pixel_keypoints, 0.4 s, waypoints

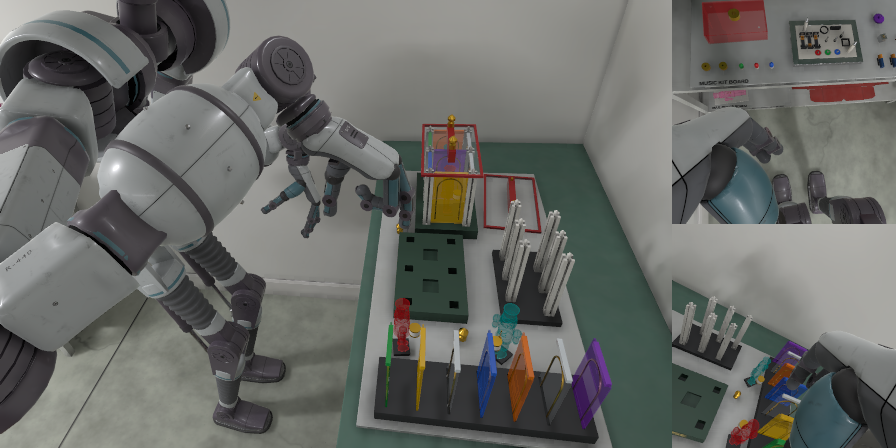R 52 -17 718, 8 75 65, 94 16 -30, 71, tips 22 -7 153, 22 115 154, 8 55 93. L -141 -10 1328, -58 80 15, -76 -47 -46, 119, tips 21 14 152, 30 -130 154, 6 -130 154. Base. Camera 1635, -7 -75 -65

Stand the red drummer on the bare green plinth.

R540426515523511513561527515t500517500i500483500m500500500 L474443500 B500500500
